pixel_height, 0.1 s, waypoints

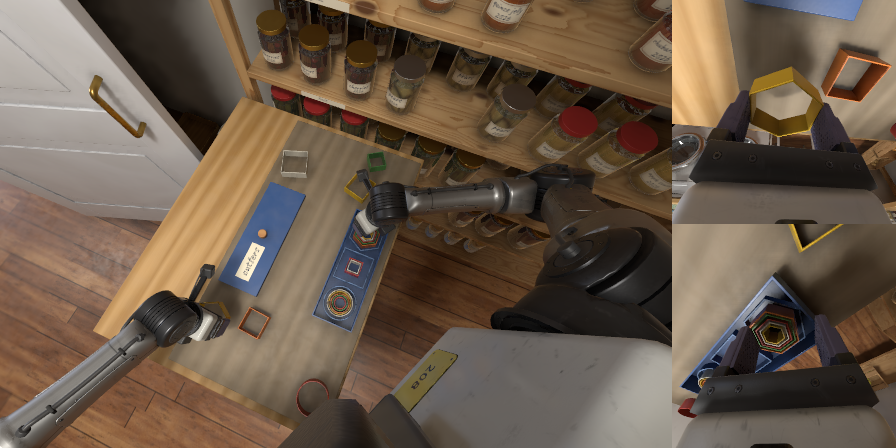R 92 712 242, -8 99 12, 84 0 55, 70. L -299 705 1, -1 100 0, 90 0 -43, 74. Base. Camera 795, 0 95 31, 100 0 0

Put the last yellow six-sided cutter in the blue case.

R371212083498506499493 L216312097500502499487 B500500500
